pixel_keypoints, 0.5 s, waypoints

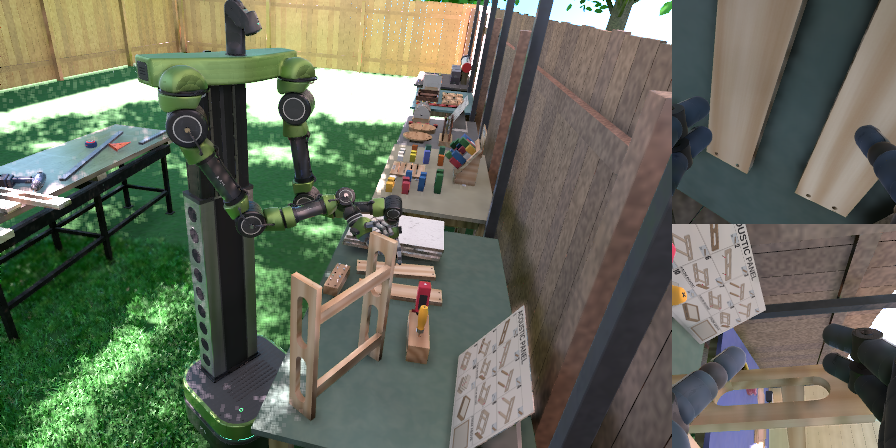R 167 62 1493, 63 39 -68, 6 -89 -46, 54, tips 0 -36 145, 12 35 146, -12 35 146. L 241 143 1872, 9 98 15, -8 -14 99, 103, tips 0 60 145, 12 -60 146, -12 -60 146. Base. Camera 1867, 6 -89 -46

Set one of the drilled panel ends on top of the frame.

R525505499547544500550511497t500500500i500500500m500500500 L563516527558541543560564547t500500500i500500500m500500500 B500500500
